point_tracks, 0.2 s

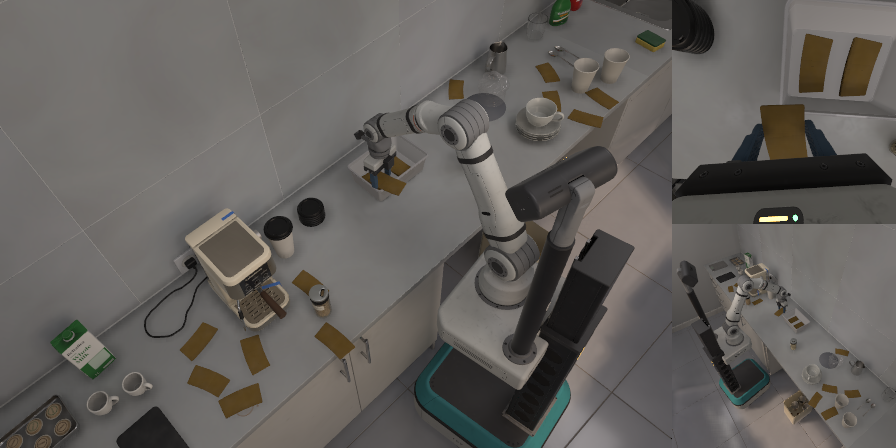R 149 -150 1833, 11 61 79, 64 -65 41, 58. Base. Camera 1534, -11 -59 -80
0: (378.7, 151.5, 1.739)
1: (373.0, 184.7, 1.817)
2: (387.5, 170.1, 1.849)
base: (0.000, 0.000, 0.000)

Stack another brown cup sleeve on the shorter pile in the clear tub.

0: (373.6, 137.0, 1.770)
1: (368.3, 168.7, 1.853)
2: (382.4, 157.1, 1.878)
